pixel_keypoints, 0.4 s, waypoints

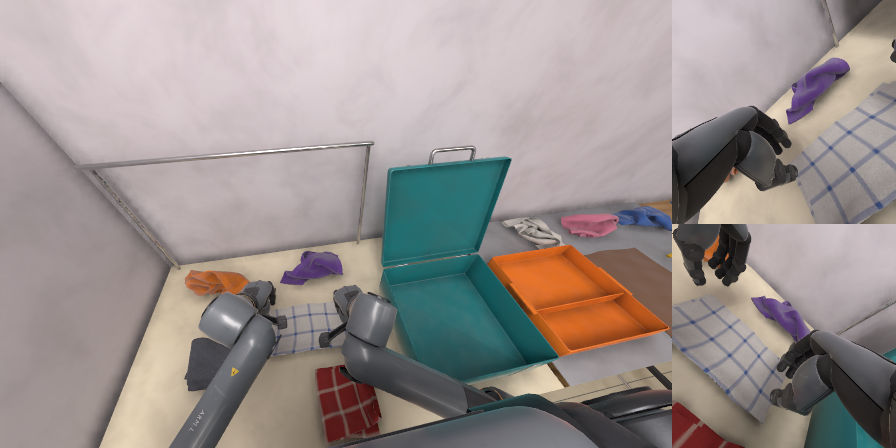R 25 245 588, 4 75 66, -28 -62 73, 27, tips 17 25 123, 25 69 124, 6 69 125, -15 69 121. L -183 229 604, -2 71 70, 7 70 -71, 26, tips 17 -26 124, 25 -68 125, 6 -68 125, -14 -68 121. Base. Head -10 45. Camera 682, 0 -71 -71

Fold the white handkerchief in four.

R499568567508632506501610526t500499500i500500500m500500500r500500500 L426545594430605539435583558t500501500i500500500m500500500r500499500 B500500500
